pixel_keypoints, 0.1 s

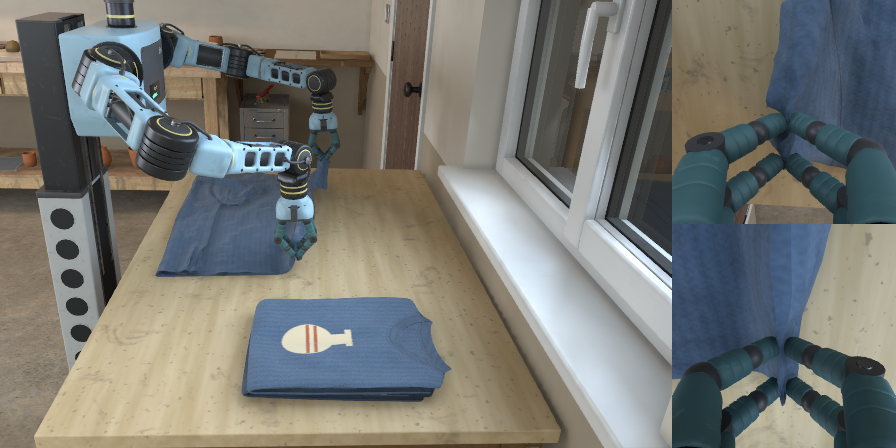R -91 57 1362, 1 91 41, 100 -2 3, 0, tips 19 -9 128, 19 7 128, -19 8 128, -19 -8 129. L -34 -208 1787, 3 91 42, -100 4 -2, 0, tips 19 10 129, 19 -6 128, -19 -8 129, -19 8 129. Base. Camera 1450, 3 -91 -41

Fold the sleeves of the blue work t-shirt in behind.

R451459497452531497458531497t500522487i500469477m500467476r500534476 L475326493473384493480384493t500477486i500532476m500533475r500467476
